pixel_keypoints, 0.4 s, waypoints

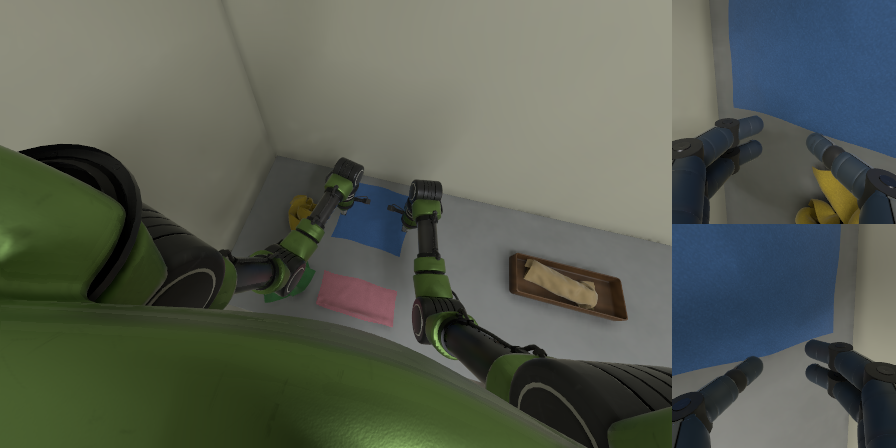R 270 -32 933, 15 -5 99, 26 -96 -8, 35, tips 0 -27 146, 12 26 147, -12 26 147. L 50 -96 962, 14 -5 99, -26 96 8, 36, tips 0 28 145, 12 -26 146, -12 -26 146. Base. Head 18 66. Camera 1727, 0 -41 -91

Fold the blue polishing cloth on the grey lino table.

R574490515t500500500i500500500m500500500 L509462514509477513514453512t500499499i500500500m500500500 B500500500
